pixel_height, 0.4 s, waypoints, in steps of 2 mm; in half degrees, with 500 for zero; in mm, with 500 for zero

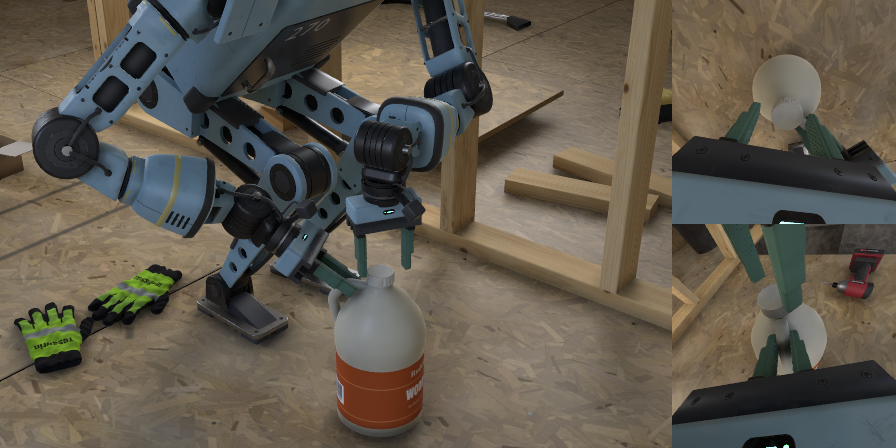R 10 825 1383, 80 56 -21, -25 0 -97, 18. L 65 780 1368, 1 100 0, -96 1 -29, 64. Camera 1081, -1 46 89, 100 2 0

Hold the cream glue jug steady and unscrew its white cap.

R349284128500500500482 L379270143500500500500
